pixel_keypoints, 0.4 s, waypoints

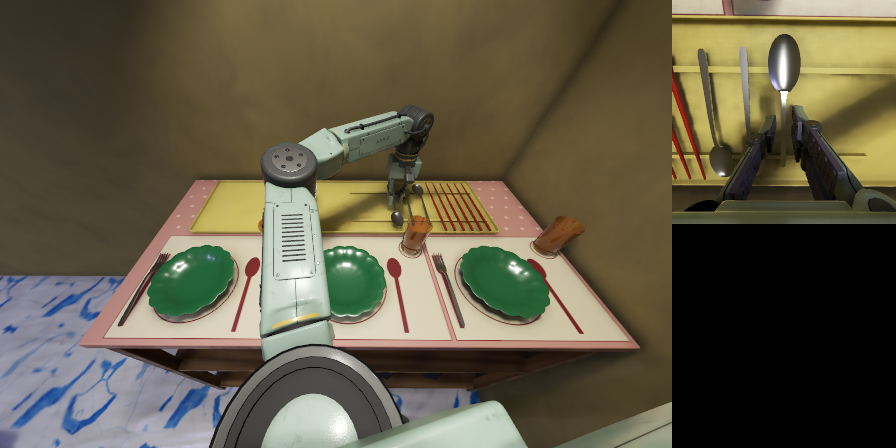R 196 -86 739, 0 69 73, -100 0 0, 20. Base. Head -14 47. Camera 533, 0 -68 -73

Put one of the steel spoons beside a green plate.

R565421525563467522551467523 B500500500 E500500
